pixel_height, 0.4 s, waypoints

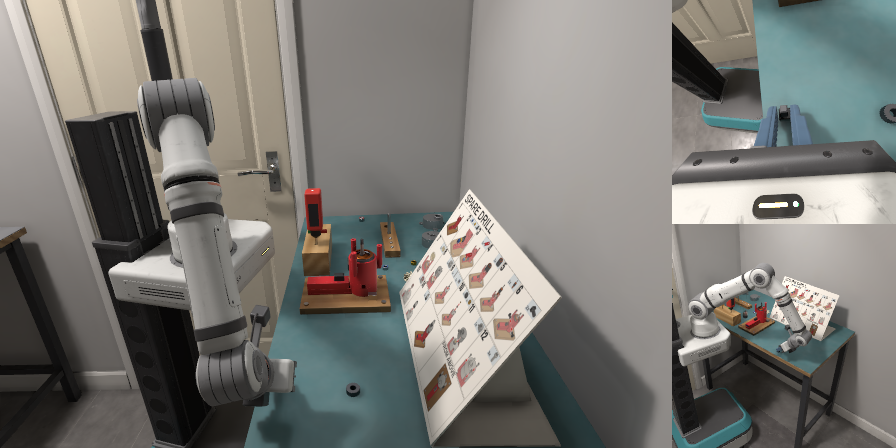R -140 534 566, 7 71 70, 99 0 -11, 15. Camera 564, -2 39 92, 100 5 0

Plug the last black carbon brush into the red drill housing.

R273374033500501500485
